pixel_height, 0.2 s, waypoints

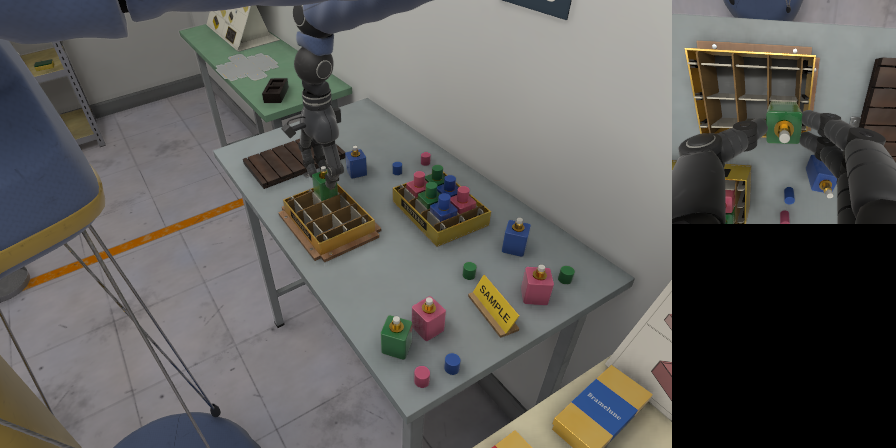R -82 645 940, -2 100 2, -47 -3 88, 40, tips 0 -32 177, 15 30 178, -15 31 178. Base. Camera 748, -5 65 76, 100 8 0

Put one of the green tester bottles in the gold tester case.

R324175098500500500486t500514496i500488497m500489497 B500500500
